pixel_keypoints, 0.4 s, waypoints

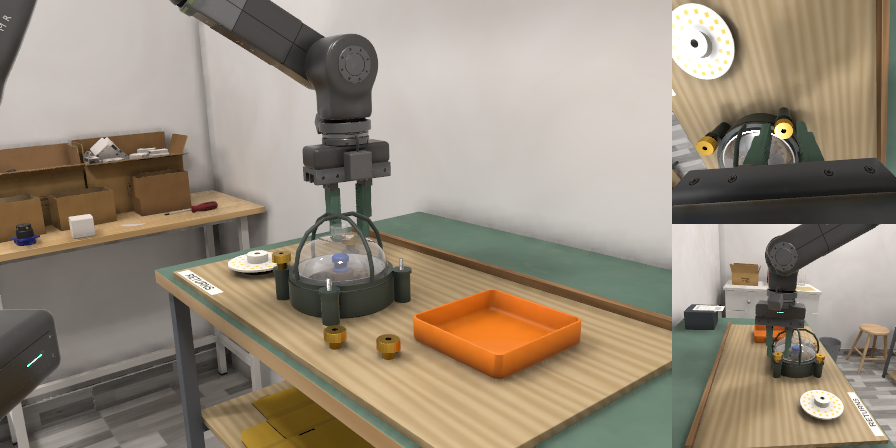R 19 9 859, 5 97 24, 91 -15 40, 31. Camera 298, -5 -97 -24

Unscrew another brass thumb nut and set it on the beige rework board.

R509369497494497516531498479
